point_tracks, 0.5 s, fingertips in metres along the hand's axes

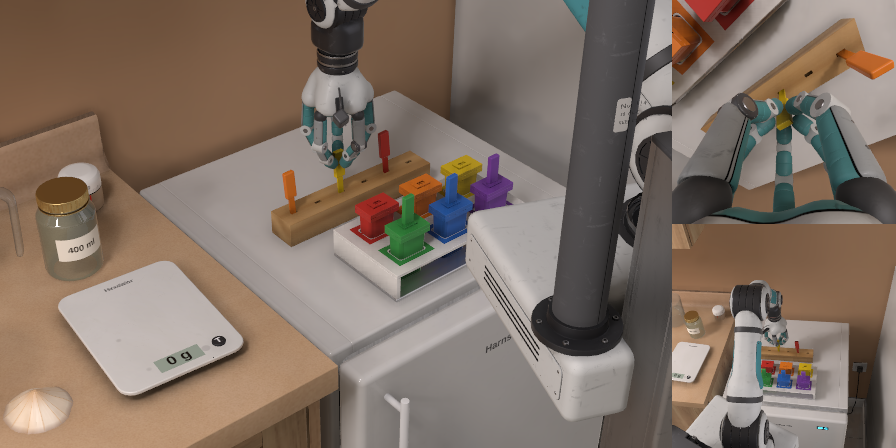R 4 -106 1708, 1 82 57, -62 -44 64, 16, tips 0 -16 147, 16 -5 147, 10 14 147, -9 13 147, -17 -6 146. Base. Camera 1001, -1 -82 -57
0: (336.8, 83.2, 1.639)
1: (345.0, 158.1, 1.696)
2: (330.1, 148.5, 1.720)
3 thumb: (0.000, -0.016, 0.147)
4 index: (0.016, -0.005, 0.147)
5 middle: (0.010, 0.014, 0.147)
6 ring: (-0.009, 0.013, 0.147)
7 little: (-0.017, -0.006, 0.146)
base: (0.000, 0.000, 0.000)

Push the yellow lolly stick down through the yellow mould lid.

0: (336.8, 83.2, 1.639)
1: (341.6, 155.9, 1.701)
2: (333.5, 150.6, 1.714)
3 thumb: (0.000, -0.008, 0.145)
4 index: (0.008, -0.002, 0.145)
5 middle: (0.005, 0.006, 0.145)
6 ring: (-0.004, 0.006, 0.145)
7 little: (-0.010, -0.004, 0.145)
